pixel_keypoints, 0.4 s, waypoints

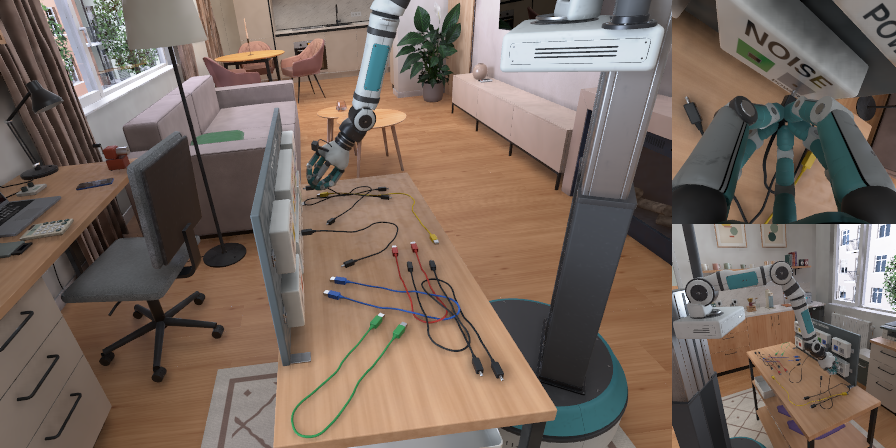R -66 -128 1292, -57 74 37, 19 -32 93, 10, tips 0 -12 146, 12 -4 145, 7 10 145, -7 13 146, -13 -5 146. Base. Camera 1410, -9 -87 -48

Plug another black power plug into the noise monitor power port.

R498396501475442505478440498t500501500i499501500m500499499r501497499l502502499 B500500500
